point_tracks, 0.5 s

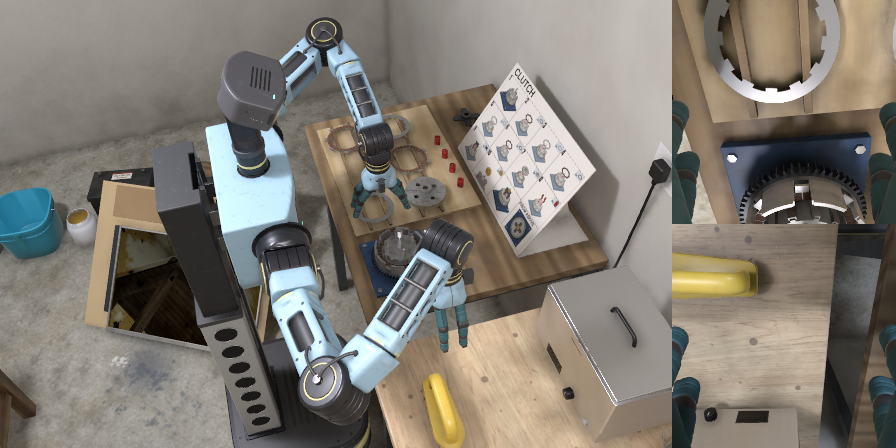R 204 174 1257, 8 64 76, -23 -73 64, 112, tips 19 -66 131, 19 66 131, -19 66 131, -19 -66 131. L 113 -51 1674, 9 65 75, 99 -17 3, 112, tips 19 66 131, 19 -66 131, -19 -66 132, -19 67 132. Base. Camera 1335, -8 -65 -76
0: (444.0, 277.3, 1.165)
1: (453.1, 342.4, 1.214)
2: (430.1, 286.2, 1.299)
3: (0.019, -0.066, 0.131)
4: (0.019, 0.066, 0.131)
5: (-0.019, 0.066, 0.131)
6: (-0.019, -0.066, 0.131)
10: (377.2, 169.5, 1.584)
11: (404.4, 198.7, 1.676)
12: (353.9, 207.3, 1.672)
13: (0.019, 0.066, 0.131)
14: (0.019, -0.066, 0.131)
15: (-0.019, -0.066, 0.132)
16: (-0.019, 0.067, 0.132)
base: (0.000, 0.000, 0.000)

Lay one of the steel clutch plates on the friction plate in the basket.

0: (443.7, 277.1, 1.165)
1: (452.9, 342.3, 1.214)
2: (429.9, 286.2, 1.299)
10: (369.9, 161.1, 1.634)
11: (396.4, 190.3, 1.726)
12: (347.1, 197.4, 1.724)
14: (0.019, -0.065, 0.132)
15: (-0.019, -0.065, 0.132)
16: (-0.019, 0.066, 0.132)
